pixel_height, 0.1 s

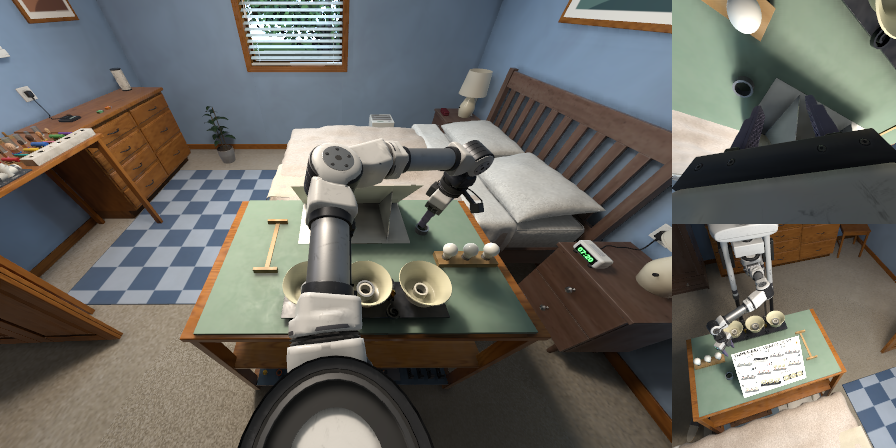R 288 481 512, -15 98 14, -68 0 -73, 58. Base. Head 0 45. Camera 658, 0 71 71, 100 0 0

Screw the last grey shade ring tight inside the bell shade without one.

R432213148501491500500 B500500500
